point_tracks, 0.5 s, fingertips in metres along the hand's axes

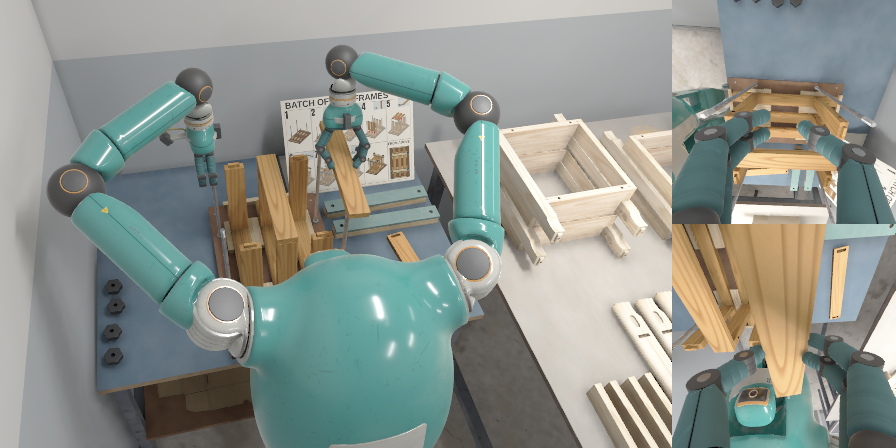R 16 -145 1354, 1 83 56, 97 -15 20, 41, tips 0 -29 145, 12 32 147, -12 28 146. L -291 -114 1307, -7 65 76, -25 -75 62, 30, tips 0 24 145, 12 -23 147, -12 -23 147. Base. Camera 1360, 7 -65 -76
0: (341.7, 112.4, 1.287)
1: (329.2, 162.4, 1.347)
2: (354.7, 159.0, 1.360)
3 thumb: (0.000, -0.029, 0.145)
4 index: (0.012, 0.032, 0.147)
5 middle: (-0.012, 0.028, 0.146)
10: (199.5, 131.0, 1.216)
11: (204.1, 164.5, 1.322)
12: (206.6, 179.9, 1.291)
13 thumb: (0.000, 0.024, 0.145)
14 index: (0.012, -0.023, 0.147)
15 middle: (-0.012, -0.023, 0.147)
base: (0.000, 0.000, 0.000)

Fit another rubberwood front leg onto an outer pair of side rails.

0: (307.7, 121.7, 1.319)
1: (300.2, 170.2, 1.379)
2: (319.2, 167.6, 1.389)
3 thumb: (0.000, -0.006, 0.137)
4 index: (0.012, 0.010, 0.141)
5 middle: (-0.012, 0.012, 0.142)
10: (199.5, 131.1, 1.216)
11: (204.1, 164.6, 1.323)
12: (206.7, 180.0, 1.292)
15 middle: (-0.012, -0.024, 0.147)
